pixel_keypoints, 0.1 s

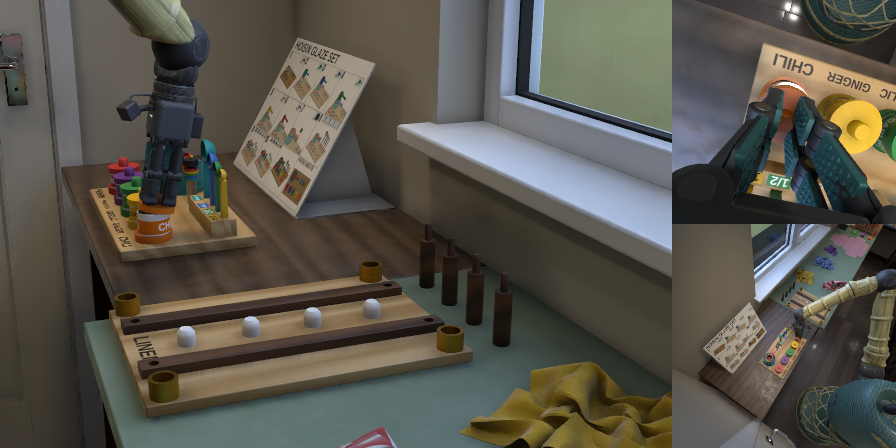R -276 -50 1487, -19 96 23, -35 -28 89, 13. Base. Camera 497, 0 -95 -30

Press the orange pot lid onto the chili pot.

R326340497320456501317450496 B500500500
